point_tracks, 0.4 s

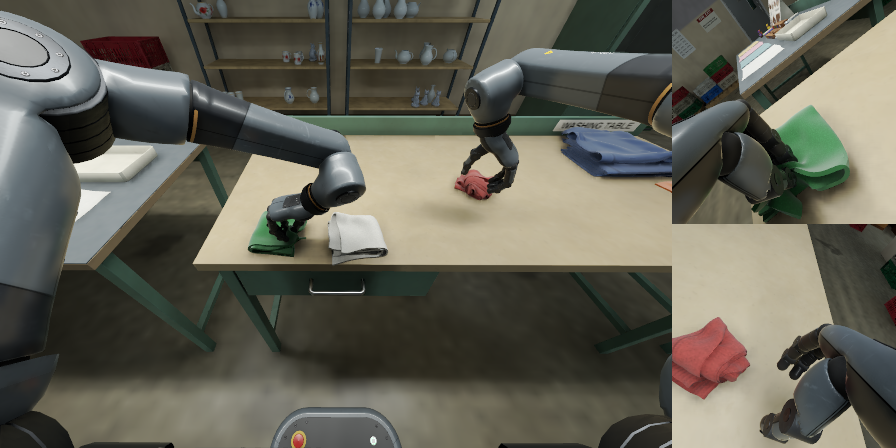R 377 -126 588, -10 51 86, 88 45 -17, 55, tips 17 11 124, 27 82 125, 6 82 125, -16 82 121. L -119 13 553, -16 63 76, 98 19 5, 2, tips 14 -35 123, 24 -52 125, 6 -54 125, -12 -44 119. Base. Head 0 45. Camera 1238, 0 -71 -71
0: (514.4, 136.6, 0.486)
1: (464.8, 169.1, 0.595)
2: (492.7, 180.8, 0.582)
3: (0.017, 0.011, 0.124)
4: (0.027, 0.082, 0.125)
5: (0.006, 0.082, 0.125)
6: (-0.016, 0.082, 0.121)
10: (286.5, 192.6, 0.462)
11: (291.1, 229.0, 0.553)
12: (282.4, 227.4, 0.552)
13: (0.014, -0.035, 0.123)
14: (0.024, -0.052, 0.125)
15: (0.006, -0.054, 0.125)
16: (-0.012, -0.044, 0.119)
base: (0.000, 0.000, 0.000)
head: (0.002, 0.787)

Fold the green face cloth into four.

0: (514.4, 136.7, 0.486)
1: (464.8, 169.2, 0.595)
2: (492.7, 180.9, 0.582)
4: (0.026, 0.083, 0.124)
10: (278.8, 187.9, 0.451)
11: (286.9, 226.1, 0.543)
12: (278.8, 224.7, 0.543)
13: (0.021, -0.071, 0.105)
14: (0.022, -0.028, 0.114)
15: (0.006, -0.043, 0.119)
16: (-0.012, -0.043, 0.119)
